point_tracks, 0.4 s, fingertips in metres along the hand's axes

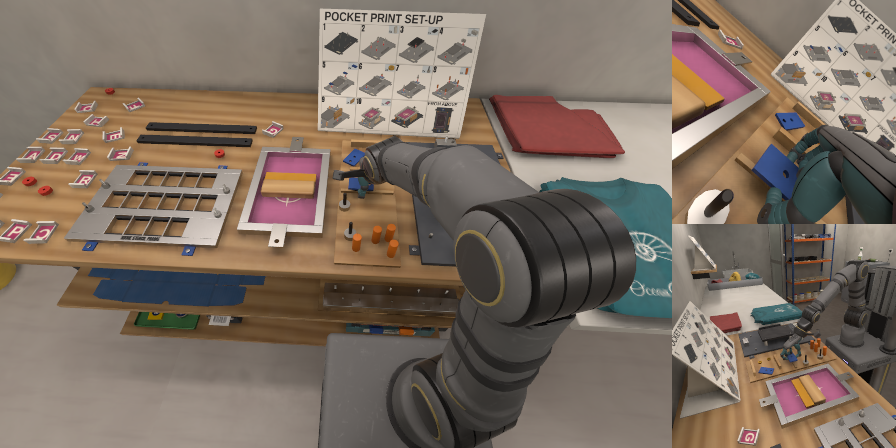R 60 -90 704, -13 57 81, 9 -81 58, 19, tips 14 17 90, 14 60 91, 5 38 53. Base. Head 3 54. Camera 543, 0 -58 -81
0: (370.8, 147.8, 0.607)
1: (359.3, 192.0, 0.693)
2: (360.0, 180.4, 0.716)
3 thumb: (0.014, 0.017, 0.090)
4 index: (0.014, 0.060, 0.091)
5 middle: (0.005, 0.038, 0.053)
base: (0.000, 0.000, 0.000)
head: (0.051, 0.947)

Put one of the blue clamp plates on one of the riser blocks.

0: (405.3, 115.6, 0.598)
1: (389.3, 162.3, 0.688)
2: (389.1, 155.6, 0.702)
3 thumb: (0.015, 0.031, 0.086)
4 index: (0.016, 0.046, 0.086)
5 middle: (0.005, 0.038, 0.052)
